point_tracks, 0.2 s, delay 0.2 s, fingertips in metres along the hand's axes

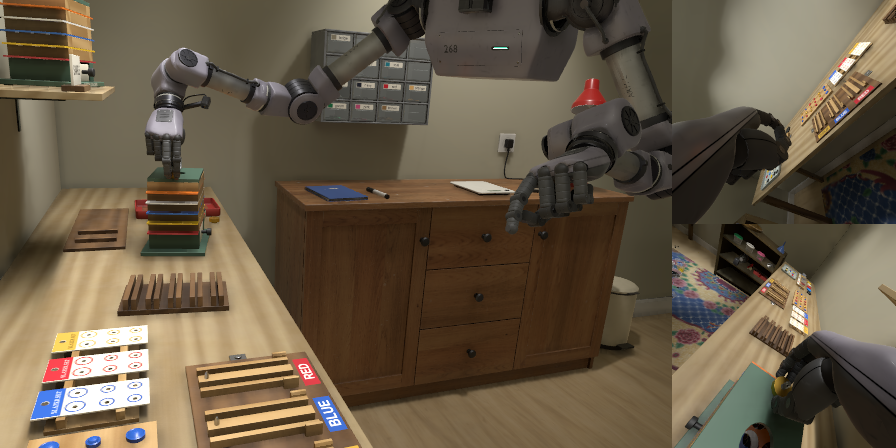R -360 -117 1178, -5 96 27, 17 27 -95, 23, tips 13 28 124, 22 65 126, 5 66 125, -11 40 62, -27 37 56. L 274 19 674, -15 95 -27, 80 28 52, 0, tips 32 -78 94, 26 -110 121, 5 -40 64, -11 -38 59, -27 -36 54. Base. Camera 396, 5 -97 -26
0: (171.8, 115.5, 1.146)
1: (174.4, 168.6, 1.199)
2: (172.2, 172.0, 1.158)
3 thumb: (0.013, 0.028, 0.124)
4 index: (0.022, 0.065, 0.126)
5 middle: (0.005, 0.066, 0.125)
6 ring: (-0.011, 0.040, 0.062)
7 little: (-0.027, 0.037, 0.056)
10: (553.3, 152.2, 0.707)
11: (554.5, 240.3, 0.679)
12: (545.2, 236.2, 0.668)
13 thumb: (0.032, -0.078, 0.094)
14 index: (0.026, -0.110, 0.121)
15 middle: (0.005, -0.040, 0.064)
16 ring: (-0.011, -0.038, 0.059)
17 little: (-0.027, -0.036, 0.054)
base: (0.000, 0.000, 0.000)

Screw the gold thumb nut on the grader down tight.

0: (171.7, 115.5, 1.145)
1: (177.3, 169.7, 1.188)
2: (168.9, 171.2, 1.165)
3 thumb: (0.017, 0.041, 0.120)
4 index: (0.021, 0.058, 0.124)
5 middle: (0.005, 0.059, 0.123)
6 ring: (-0.011, 0.041, 0.058)
7 little: (-0.027, 0.038, 0.053)
10: (553.4, 152.2, 0.707)
11: (554.7, 240.3, 0.679)
12: (545.4, 236.2, 0.668)
14 index: (0.027, -0.110, 0.121)
15 middle: (0.005, -0.040, 0.065)
